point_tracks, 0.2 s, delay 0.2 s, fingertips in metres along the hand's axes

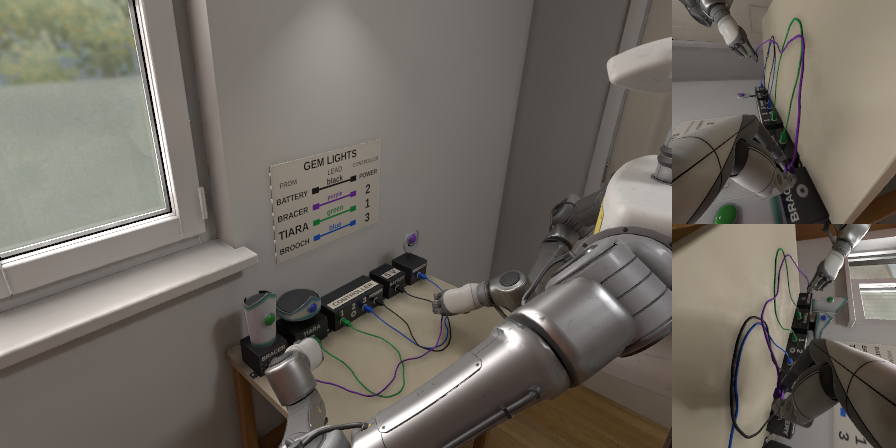R 292 236 1206, -22 23 95, -96 12 -25, 2, tips 16 37 134, 17 60 136, 7 49 67, -11 47 60. L -108 328 1021, -54 30 79, -74 28 -61, 0, tips 17 -39 135, 17 -62 136, 7 -49 68, -11 -46 60. Base. Camera 777, -1 -91 -41
0: (459.6, 304.4, 1.092)
1: (442.0, 306.1, 1.209)
2: (435.1, 307.4, 1.203)
3 thumb: (0.016, 0.037, 0.134)
4 index: (0.017, 0.060, 0.136)
5 middle: (0.007, 0.049, 0.067)
6 ring: (-0.011, 0.047, 0.060)
10: (314.7, 358.1, 0.926)
11: (286.1, 362.7, 1.015)
12: (292.9, 358.7, 1.027)
13 thumb: (0.017, -0.039, 0.135)
14 index: (0.017, -0.062, 0.136)
15 middle: (0.007, -0.049, 0.068)
16 ring: (-0.011, -0.046, 0.060)
base: (0.000, 0.000, 0.000)

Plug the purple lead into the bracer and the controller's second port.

0: (432.2, 306.7, 1.083)
1: (408.8, 309.7, 1.192)
2: (403.1, 311.9, 1.183)
3 thumb: (0.014, 0.073, 0.117)
4 index: (0.024, 0.025, 0.117)
10: (304.4, 358.6, 0.928)
11: (278.8, 361.7, 1.021)
12: (286.0, 358.0, 1.032)
13 thumb: (0.021, -0.075, 0.118)
14 index: (0.025, -0.026, 0.117)
15 middle: (0.007, -0.048, 0.068)
